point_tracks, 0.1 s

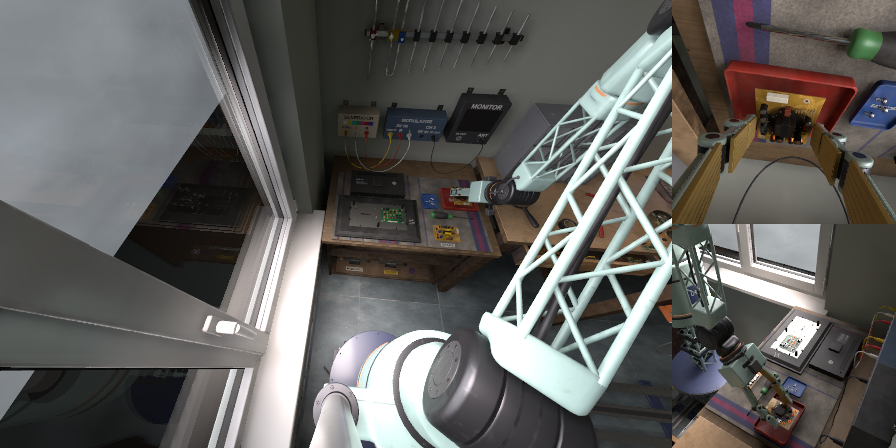R 599 -144 1052, 6 -13 99, -100 -8 5, 79. Camera 882, 0 -54 -84
0: (477.1, 192.0, 0.933)
1: (473.4, 193.0, 1.049)
2: (451.9, 191.5, 1.054)

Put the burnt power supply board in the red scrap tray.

0: (474.9, 195.1, 0.949)
1: (470.3, 195.6, 1.065)
2: (451.4, 194.3, 1.070)
